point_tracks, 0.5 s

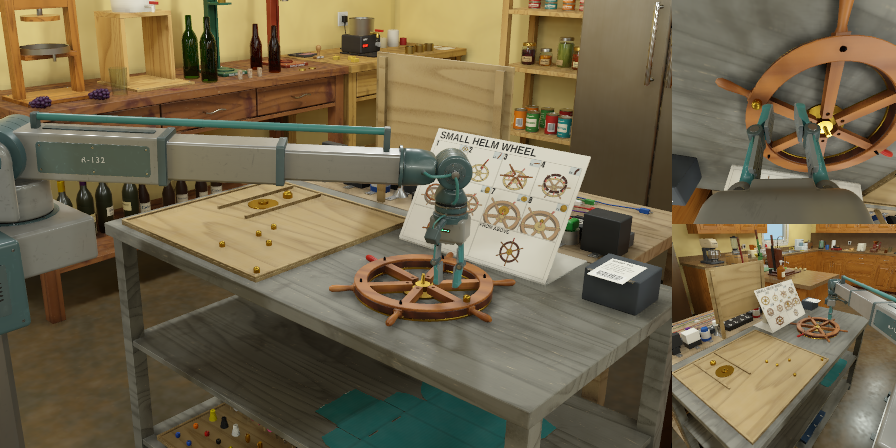R 226 108 1578, 0 94 34, -89 -15 42, 27. Camera 703, 0 -94 -33
0: (449.2, 220.6, 1.538)
1: (457.6, 278.5, 1.568)
2: (435.6, 274.5, 1.588)

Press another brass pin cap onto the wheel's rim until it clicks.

0: (375.3, 208.3, 1.598)
1: (383.9, 264.8, 1.626)
2: (364.7, 260.2, 1.650)
